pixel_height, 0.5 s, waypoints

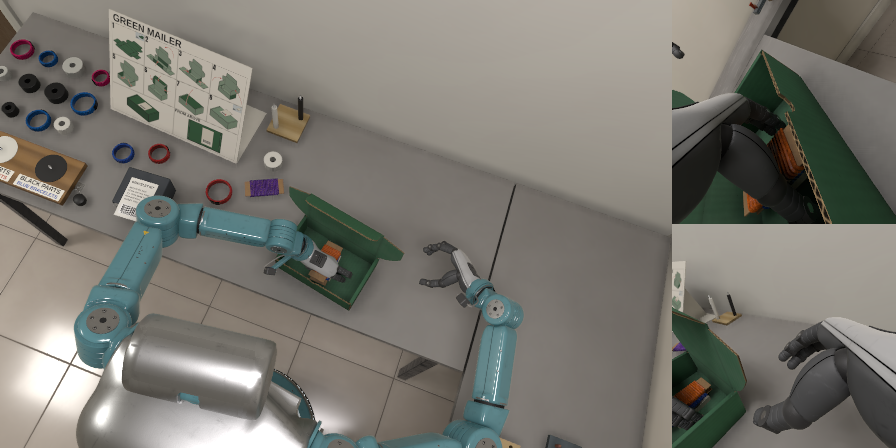R 286 1212 369, -72 67 17, 21 -2 98, 64, tips 15 7 124, 21 86 125, 4 86 126. L 46 1365 401, 12 98 18, -91 3 42, 96, tips 15 13 122, 21 -101 125, 4 -106 126. Base. Camera 1381, 5 93 36, 100 -5 0

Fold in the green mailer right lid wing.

R426244153501514509499t500500500i500500500m500500500 L323270002500500501490t504495501i501510502m500500500
